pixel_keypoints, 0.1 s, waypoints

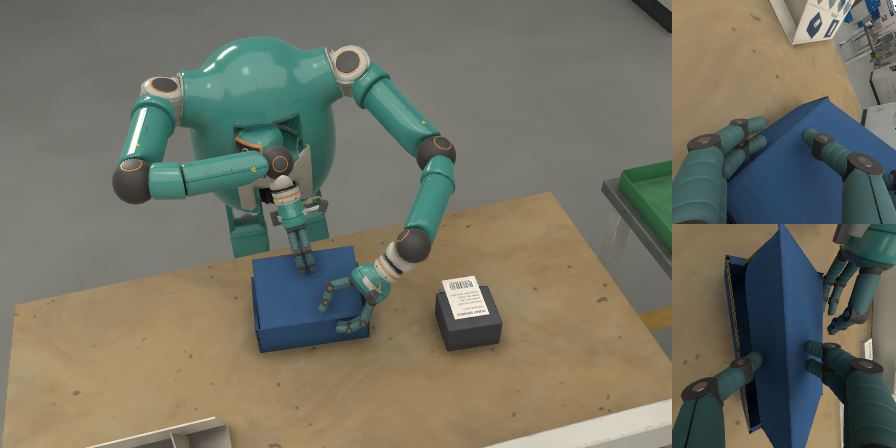R -67 87 1638, 26 93 25, 9 23 -97, 45, tips 0 -32 146, 12 29 147, -12 31 146. L -5 198 1580, -71 65 26, -70 -70 -14, 38, tips 0 28 145, 12 -27 146, -12 -27 146. Base. Camera 2180, -5 -72 -69

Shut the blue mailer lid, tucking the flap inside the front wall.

R456487521470560508471566517t500507498i500496499m500496499 L537584499487622499506649499t500500500i500500500m500501501 B500500500
